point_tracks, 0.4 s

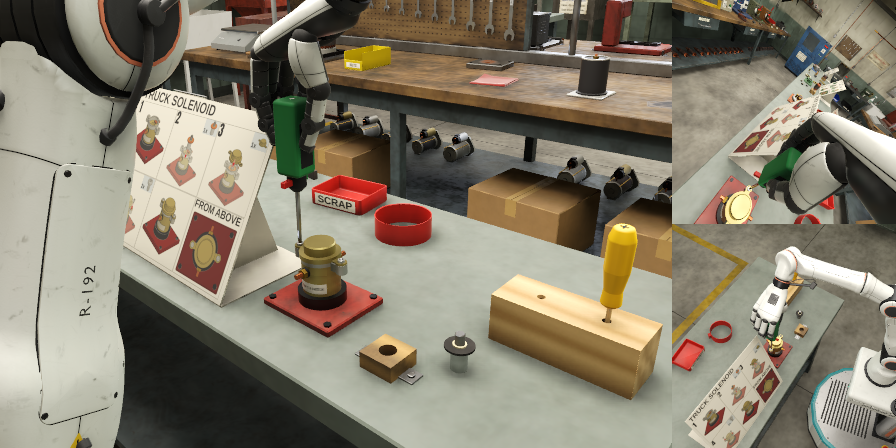R -59 -127 857, 3 91 42, -77 -25 59, 37, tips 26 38 176, 30 95 178, 5 97 179, -18 90 173, -39 94 155. Base. Camera 499, -4 -91 -42
0: (287.4, 44.0, 0.806)
1: (307.6, 135.8, 0.840)
2: (278.2, 129.1, 0.874)
3: (0.026, 0.038, 0.176)
4: (0.030, 0.095, 0.178)
5: (0.005, 0.097, 0.179)
6: (-0.018, 0.090, 0.173)
7: (-0.039, 0.094, 0.155)
base: (0.000, 0.000, 0.000)

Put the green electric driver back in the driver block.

0: (286.0, 21.8, 0.792)
1: (302.4, 115.2, 0.830)
2: (280.7, 110.7, 0.856)
3: (0.024, 0.068, 0.166)
4: (0.029, 0.079, 0.174)
5: (0.006, 0.086, 0.175)
7: (-0.039, 0.093, 0.155)
